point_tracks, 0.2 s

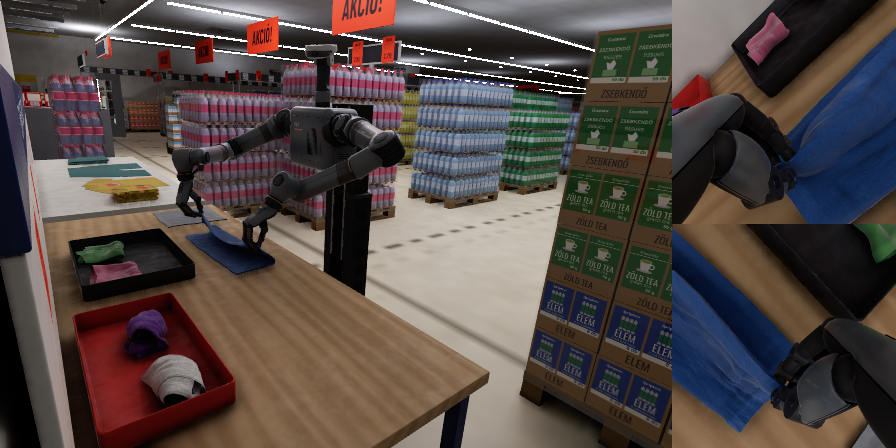R -549 -48 1576, 44 67 59, -52 73 -44, 0, tips 18 43 122, 24 57 124, 6 56 124, -13 52 121. L -266 67 1309, -1 95 31, 86 -15 49, 2, tips 16 -40 121, 25 -58 123, 6 -59 124, -13 -55 121. Base. Camera 537, 4 -96 -29
0: (178.4, 189.6, 1.504)
1: (200.3, 209.4, 1.580)
2: (196.9, 213.0, 1.571)
3: (0.018, 0.043, 0.122)
4: (0.024, 0.057, 0.124)
5: (0.006, 0.056, 0.124)
6: (-0.013, 0.052, 0.121)
10: (253.2, 208.4, 1.271)
11: (258.5, 242.3, 1.314)
12: (252.1, 243.6, 1.303)
13: (0.016, -0.040, 0.121)
14: (0.025, -0.058, 0.123)
15: (0.006, -0.059, 0.124)
16: (-0.013, -0.055, 0.121)
base: (0.000, 0.000, 0.000)

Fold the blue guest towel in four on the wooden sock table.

0: (173.8, 194.9, 1.498)
1: (197.0, 213.4, 1.575)
2: (193.8, 217.1, 1.567)
3: (0.019, 0.052, 0.118)
4: (0.023, 0.049, 0.121)
5: (0.006, 0.054, 0.123)
6: (-0.013, 0.053, 0.121)
10: (253.7, 211.7, 1.274)
11: (256.8, 246.1, 1.312)
12: (251.1, 246.9, 1.302)
13: (0.019, -0.049, 0.118)
14: (0.024, -0.052, 0.121)
15: (0.006, -0.057, 0.123)
